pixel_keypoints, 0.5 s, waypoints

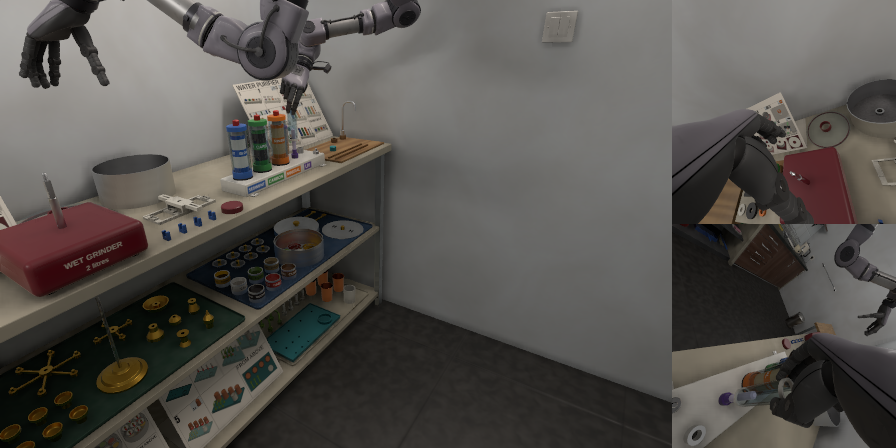R -143 -379 1359, -31 85 42, -8 42 -91, 22, tips 15 29 124, 22 66 125, 5 67 125, -12 43 56, -28 40 51. L -496 -275 784, 3 91 42, 99 4 -17, 96, tips 15 12 123, 26 -105 124, 5 -106 125, -16 -106 122, -40 -102 103. Base. Camera 1252, -3 -91 -42

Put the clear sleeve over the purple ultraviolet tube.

R467294513458346508457348518t501516495i499493498m500492497r500500500l500500500 L221179500 B500500500
